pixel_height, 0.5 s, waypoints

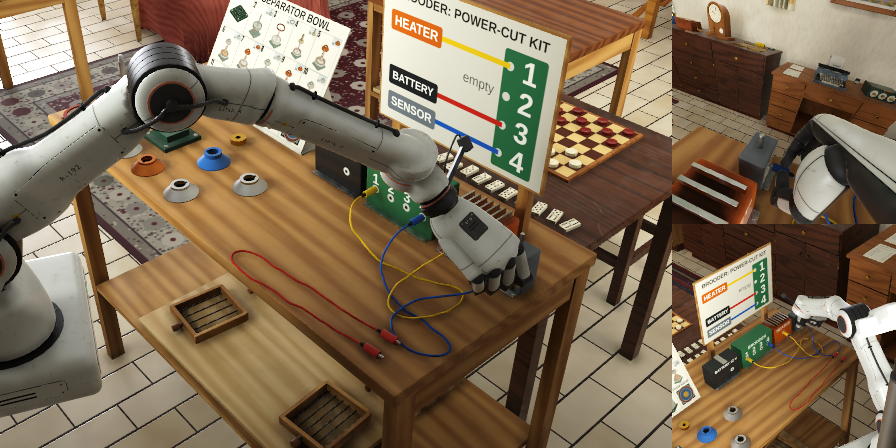R 292 914 1089, 27 93 24, 66 0 -75, 0, tips 26 52 154, 26 79 157, 9 64 88, -15 62 79, -31 59 72. Base. Camera 951, 0 59 81, 100 0 0

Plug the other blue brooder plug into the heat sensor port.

R500277038500500500501t504523487i505479487m500500500r500501499l501500500 B500500500
